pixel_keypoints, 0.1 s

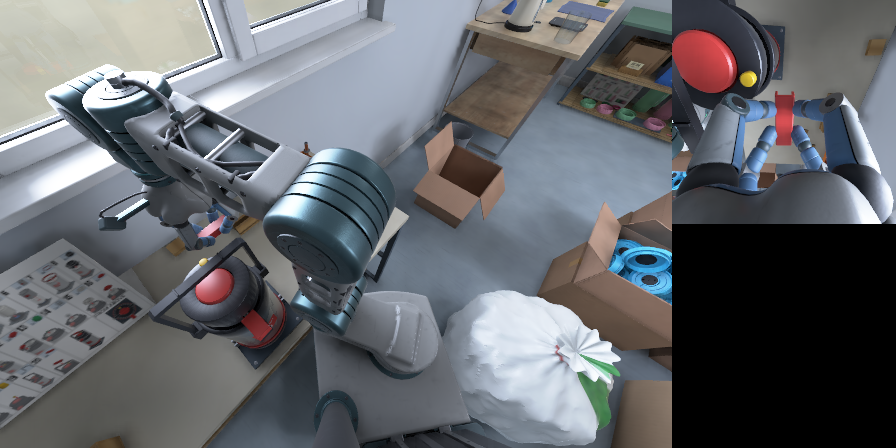R -259 9 491, 0 54 84, -11 -84 53, 31, tips 0 -25 157, 27 0 157, 0 26 157, -26 0 156. Base. Camera 787, 0 -54 -84

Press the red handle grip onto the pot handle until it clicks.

R324447364362523398366498387t500520491i469500482m502469483r528500484 B500500500
